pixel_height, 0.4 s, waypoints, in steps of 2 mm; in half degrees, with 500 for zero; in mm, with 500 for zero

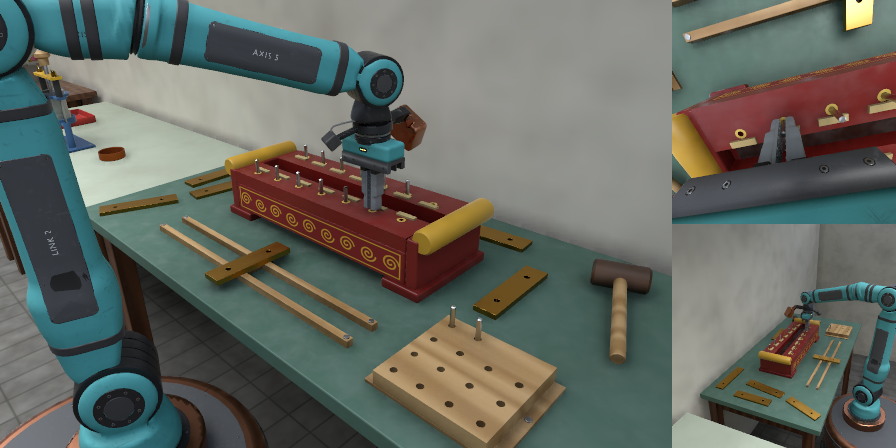R 56 390 898, 0 100 0, -69 0 72, 7. Camera 1280, -1 43 90, 100 3 0

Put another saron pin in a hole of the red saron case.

R371200446500500499515
